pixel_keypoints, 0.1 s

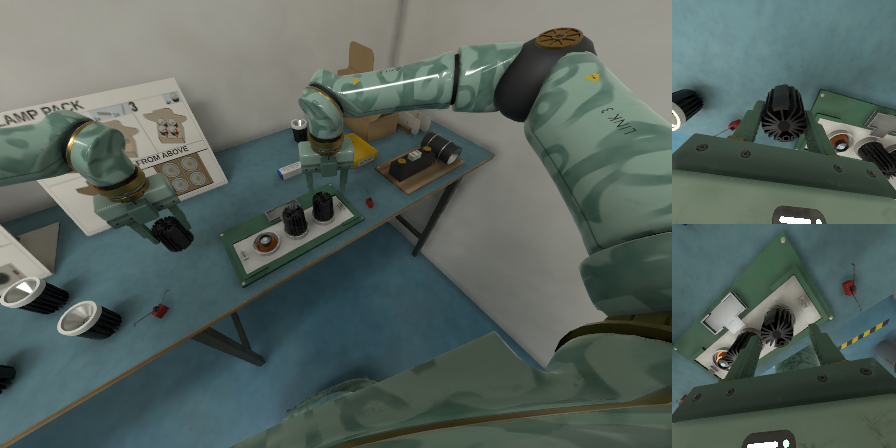R -22 -90 554, -2 57 82, 99 -12 11, 66. L -360 15 486, 0 61 79, 80 -47 37, 54. Base. Camera 500, 0 -61 -79

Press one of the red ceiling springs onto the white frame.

R509376475493435494515432491 L320441494368492495341516496 B500500500
